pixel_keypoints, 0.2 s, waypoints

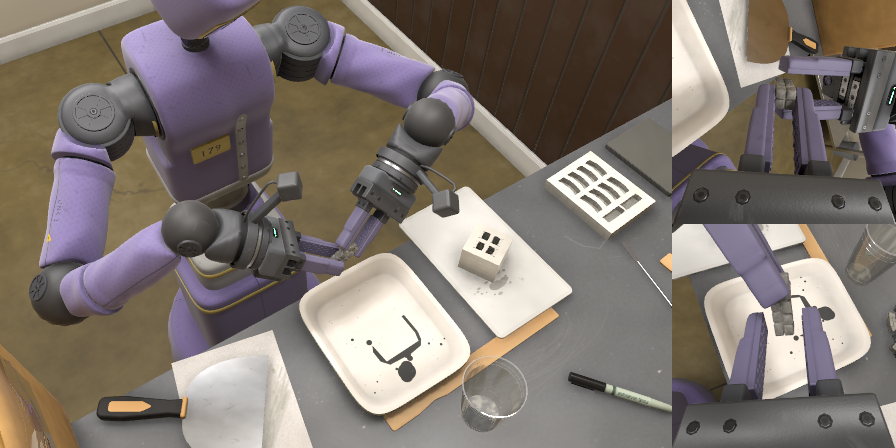R -7 43 785, 89 21 40, 20 62 -76, 23. L 20 24 785, -54 84 -1, -70 -46 -55, 12. Camera 835, 0 -59 -81

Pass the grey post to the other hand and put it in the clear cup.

R389516492477522501486570483 L577392499518505501533520498
